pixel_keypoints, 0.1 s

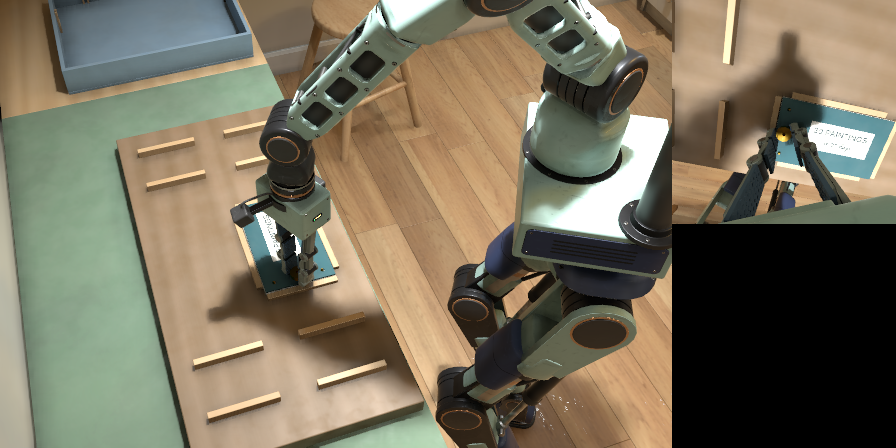R -60 67 1265, 0 66 75, -72 -51 46, 24. Camera 1052, 0 -66 -75

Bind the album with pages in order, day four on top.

R458486501465573501457551501
